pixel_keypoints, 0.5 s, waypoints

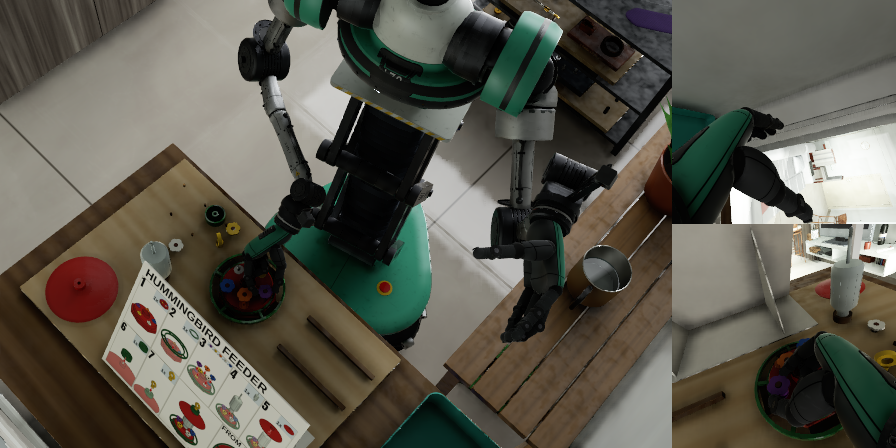R -150 135 1659, 4 95 30, -98 9 -15, 15, tips 15 26 124, 15 67 126, 7 45 63, -10 42 56, -22 42 50. L 217 92 1048, -86 34 -38, -39 -92 6, 96, tips 15 12 123, 21 -106 124, 4 -106 125, -13 -107 122, -28 -104 102. Base. Camera 1628, 10 -44 -89

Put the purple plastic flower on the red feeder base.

R424514500439593500418596500t500495500i500505500m500500500r500500500l500500500 L728553500
